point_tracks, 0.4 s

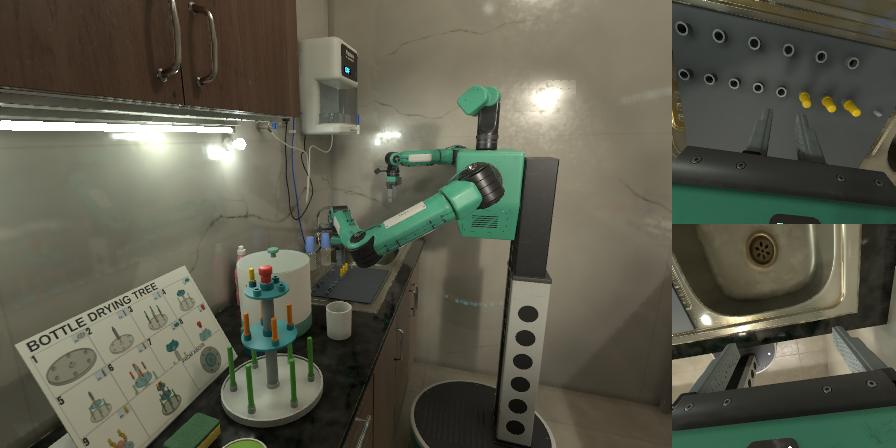R 299 -134 1909, 2 97 23, 35 -22 91, 110. L 21 162 1543, 2 97 23, 33 -22 92, 27. Base. Camera 609, -2 -97 -23
0: (391.8, 175.0, 1.881)
1: (388.8, 199.7, 1.849)
2: (393.8, 195.9, 1.968)
10: (339.3, 233.8, 1.516)
11: (341.5, 259.2, 1.564)
12: (338.0, 262.6, 1.522)
base: (0.000, 0.000, 0.000)

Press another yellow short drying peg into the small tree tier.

0: (391.9, 175.0, 1.881)
1: (388.8, 199.7, 1.849)
2: (393.8, 195.9, 1.968)
10: (339.5, 234.8, 1.551)
11: (341.6, 259.6, 1.599)
12: (338.2, 263.0, 1.557)
